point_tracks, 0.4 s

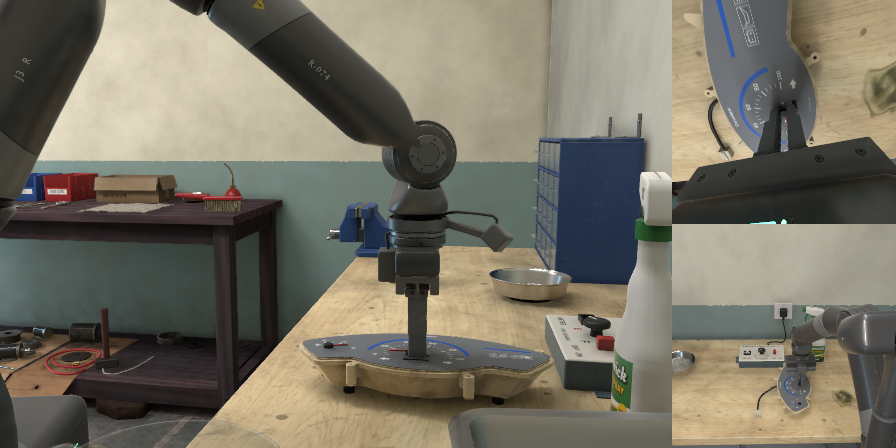R 96 141 753, 1 99 14, -13 14 -98, 11. Camera 307, -1 -99 -14
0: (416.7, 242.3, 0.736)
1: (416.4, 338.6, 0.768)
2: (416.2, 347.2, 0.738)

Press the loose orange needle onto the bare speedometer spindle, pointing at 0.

0: (416.8, 247.6, 0.737)
1: (415.7, 345.2, 0.764)
2: (415.6, 350.8, 0.744)
